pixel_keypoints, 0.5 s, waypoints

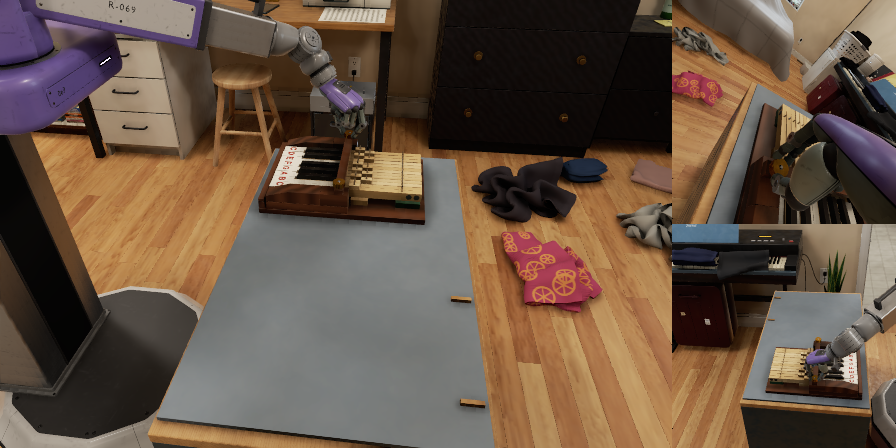R 33 -232 1224, 1 79 61, 90 26 -35, 15, tips 13 32 121, 25 61 123, 7 63 123, -8 29 64, -17 31 56. Base. Camera 663, 0 -79 -61

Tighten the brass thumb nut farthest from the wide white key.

R513291497504357498520362497t500499500i500502500m500501500r500501500l500500501
